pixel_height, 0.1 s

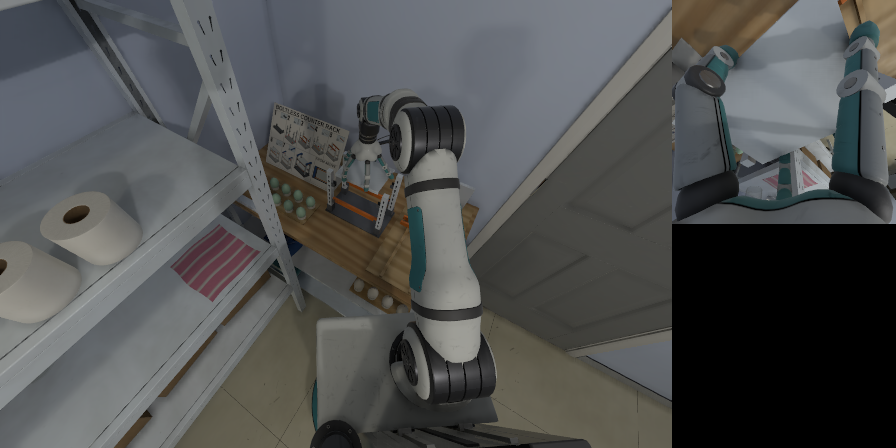R 106 690 711, 1 100 -1, -54 -1 -84, 146, tips 0 -84 147, 99 -32 141, 46 65 148, -45 65 148, -96 -31 142. Base. Camera 952, 0 82 57, 100 0 0

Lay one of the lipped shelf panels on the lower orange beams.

R362177232501500500485t500520503i501500499m497485502r501486501l507502504 B500500500
